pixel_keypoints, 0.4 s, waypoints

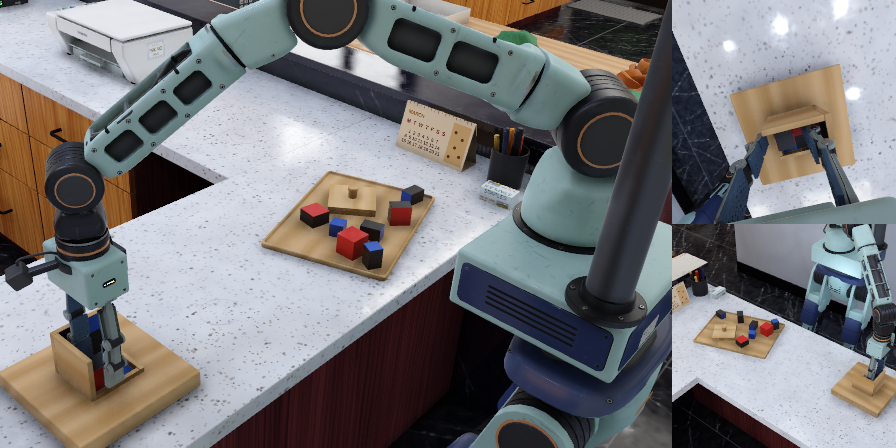R -324 183 1040, -7 85 52, -76 -38 52, 58. Base. Camera 793, 7 -85 -52

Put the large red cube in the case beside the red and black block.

R256533477 B500500500
